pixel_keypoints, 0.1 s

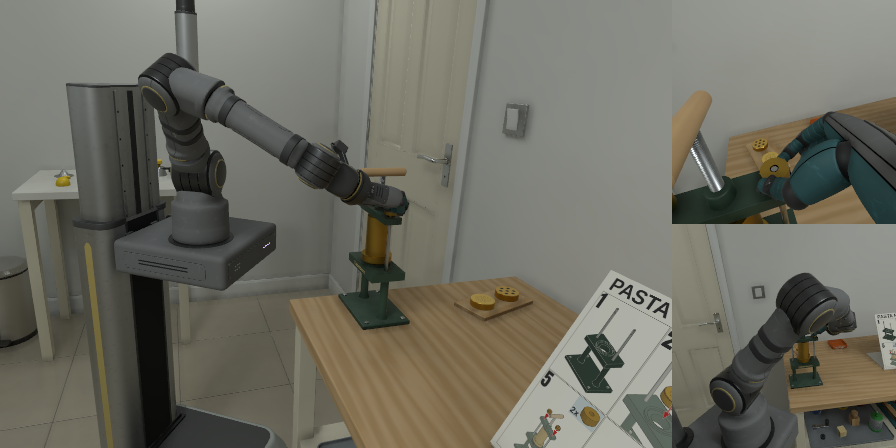R 110 -27 949, 20 37 91, 96 12 -26, 10, tips 15 23 105, 13 55 104, 6 37 56. Base. Camera 503, 5 -95 -30

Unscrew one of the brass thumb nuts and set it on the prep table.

R559440496549477496559479503t505547469i511456468m500500499 B500500500
